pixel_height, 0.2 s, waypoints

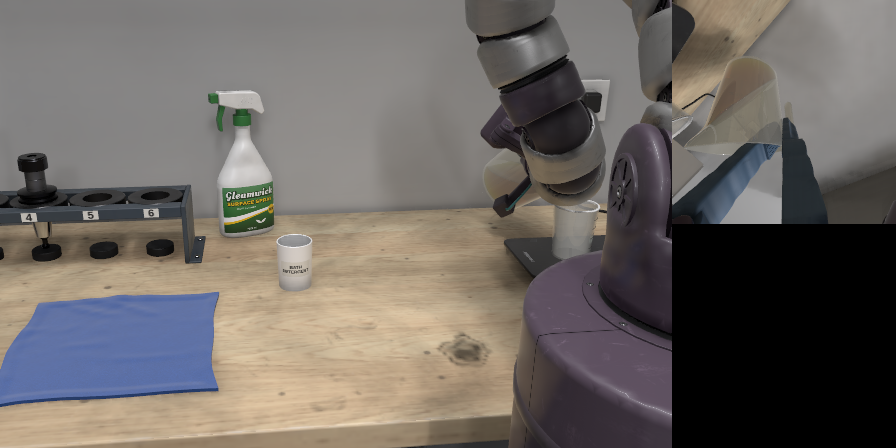R 313 281 1168, 2 3 100, -86 -51 4, 4. Camera 487, 0 35 94, 100 0 0

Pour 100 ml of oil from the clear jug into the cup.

R523134209507501503496
